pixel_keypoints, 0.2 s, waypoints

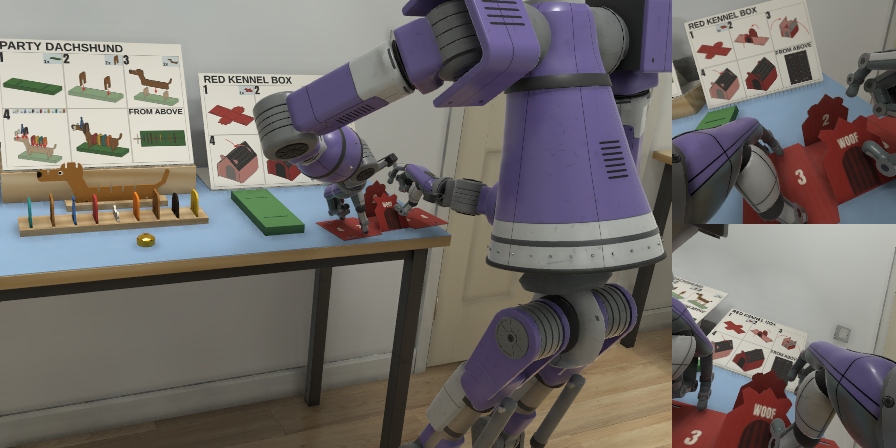R 130 -67 1701, -61 44 66, -18 -89 42, 36, tips 14 12 112, 15 82 114, 6 43 74, -10 40 66. L 37 -6 1656, 20 84 51, 56 33 -76, 50, tips 16 -2 124, 16 -90 125, 6 -44 73, -10 -41 65. Base. Camera 578, 9 -93 -34

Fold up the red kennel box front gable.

R589432502556481504551450502t501500500i500499500m500500500r500500500 L505431501523506502508492499t499498500i500501500m500500500r500500499 B500500500
